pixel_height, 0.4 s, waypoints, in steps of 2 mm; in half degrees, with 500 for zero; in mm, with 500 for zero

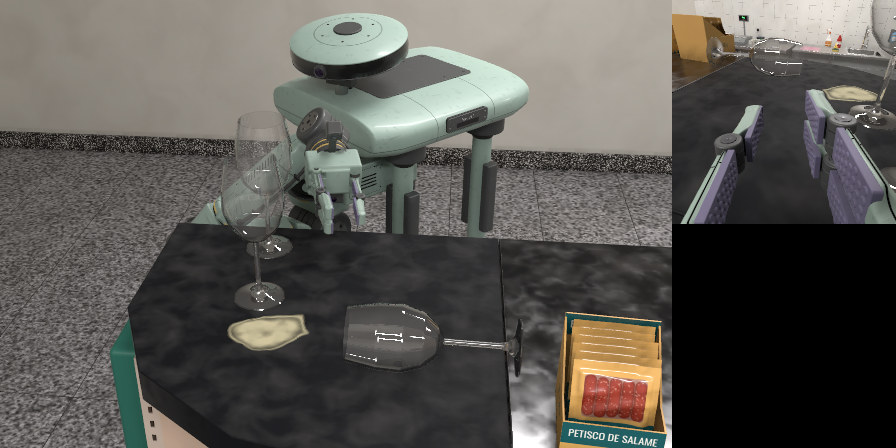R 1 601 1125, 13 10 -99, -99 -4 -14, 34. Camera 1955, -1 48 88, 100 2 0

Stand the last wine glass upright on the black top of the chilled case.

R426242680505501496517
